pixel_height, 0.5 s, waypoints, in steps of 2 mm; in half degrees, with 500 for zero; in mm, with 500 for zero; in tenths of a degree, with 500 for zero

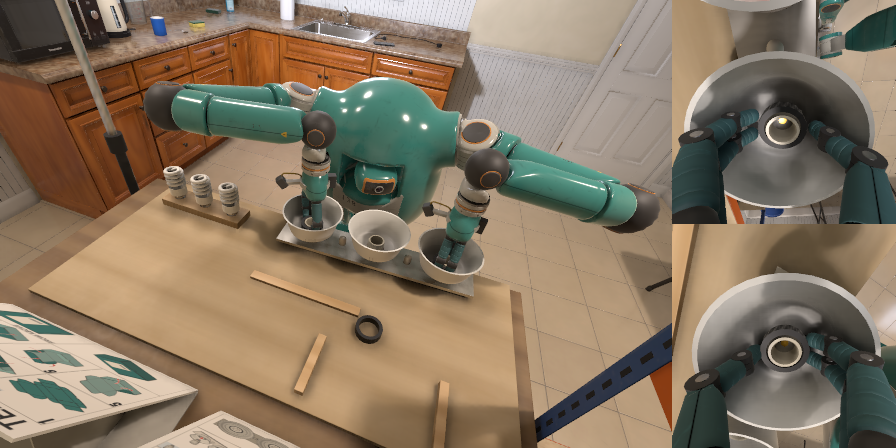R -10 507 586, 0 100 0, -20 0 98, 46, tips 0 -32 146, 12 32 147, -12 31 147. L 294 508 492, 1 100 1, 44 -1 90, 55, tips 0 36 146, 12 -35 146, -12 -37 146. Base. Camera 1462, 6 65 75, 100 -9 0

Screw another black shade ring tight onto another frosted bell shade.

R311221477500636501485t500508498i500493499m500494499 L444258477499371499504t500503499i500498500m500498500 B500500500
